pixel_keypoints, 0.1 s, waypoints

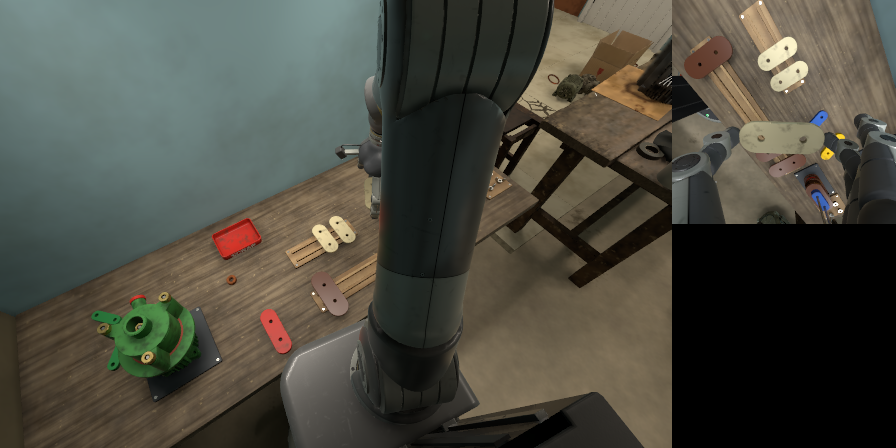R 100 -88 833, -1 57 82, 2 -82 57, 109, tips 0 -69 176, 30 99 175, 0 63 178, -30 95 176. Base. Head -23 55. Camera 853, 0 -57 -82

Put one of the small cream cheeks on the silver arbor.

R577379501565455508570408495t500510501i500500500m500485500r500500500 B500500500 E503498
